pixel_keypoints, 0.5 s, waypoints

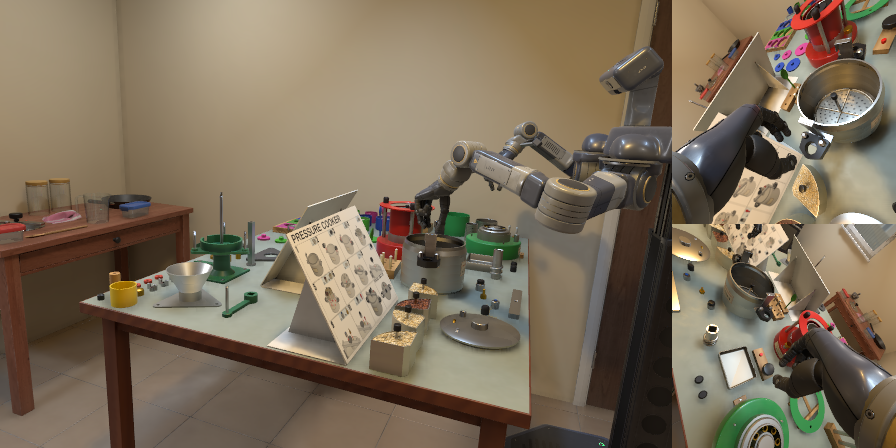R 592 -136 1702, -5 98 21, -95 2 -32, 6, tips 15 32 125, 16 61 125, 6 44 74, -10 40 66, -22 39 59. L 270 4 1288, -5 97 22, 55 21 -81, 30, tips 15 -24 124, 24 -69 125, 6 -69 125, -10 -40 66, -21 -39 60. Base. Camera 493, 4 -98 -21

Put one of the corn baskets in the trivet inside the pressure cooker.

R662395500662444501654444499t500500500i500501500m500500500r500500500l501500499 L593475452596546447583537457t500500500i500500500m500500500r500500500l501500500 B500500500
